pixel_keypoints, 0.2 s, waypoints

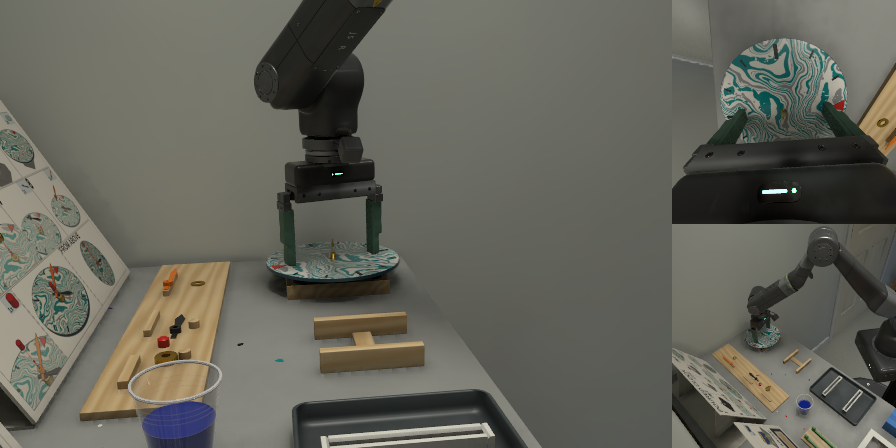R -5 35 867, 3 97 23, -92 12 -38, 110. Camera 275, -3 -97 -23

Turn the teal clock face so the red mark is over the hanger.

R493409501542536484448546519
